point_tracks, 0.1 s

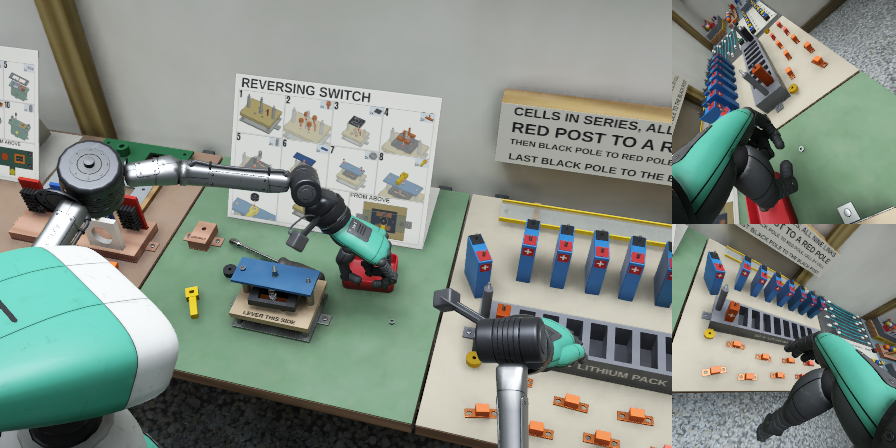R 261 205 1007, 5 72 69, 68 -53 50, 96, tips 15 -12 123, 21 106 124, 4 106 125, -13 107 122, -28 104 102. L 55 108 1302, 5 73 68, -96 -17 24, 7, tips 17 -31 107, 18 -63 108, 7 -43 74, -10 -40 66, -21 -39 60. Base. Camera 1926, -5 -72 -69
0: (540.6, 318.7, 0.924)
1: (503.8, 402.8, 0.978)
2: (551.3, 348.6, 1.036)
3: (0.015, -0.012, 0.123)
4: (0.021, 0.106, 0.124)
5: (0.004, 0.106, 0.125)
6: (-0.013, 0.107, 0.122)
7: (-0.028, 0.104, 0.102)
10: (364.9, 235.2, 1.220)
11: (358.7, 283.0, 1.305)
12: (373.7, 286.0, 1.299)
13: (0.017, -0.031, 0.107)
14: (0.018, -0.063, 0.108)
15: (0.007, -0.043, 0.074)
16: (-0.010, -0.040, 0.066)
17: (-0.021, -0.039, 0.060)
base: (0.000, 0.000, 0.000)

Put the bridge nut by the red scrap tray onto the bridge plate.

0: (541.0, 318.9, 0.925)
1: (504.1, 402.9, 0.978)
2: (551.6, 348.7, 1.037)
10: (382.9, 251.3, 1.235)
11: (376.0, 297.5, 1.321)
12: (391.1, 299.5, 1.315)
14: (0.017, -0.063, 0.108)
16: (-0.010, -0.040, 0.065)
17: (-0.021, -0.039, 0.059)
